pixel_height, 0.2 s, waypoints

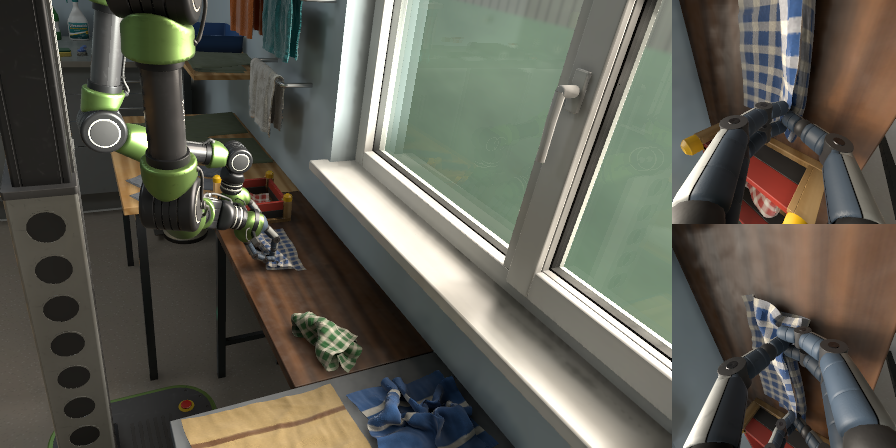R -99 785 1224, 48 85 20, -79 52 -33, 0, tips 0 -3 144, 12 1 145, -12 6 146. L -165 785 1368, 47 85 22, -78 52 -35, 0, tips 0 6 145, 12 -3 147, -12 -3 146. Base. Camera 822, 5 48 88, 99 -10 0

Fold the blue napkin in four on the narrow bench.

R268255033500500499500t500529480i500480488m500474485 L251227033500500499500t500469479i500525485m500523487 B500500500
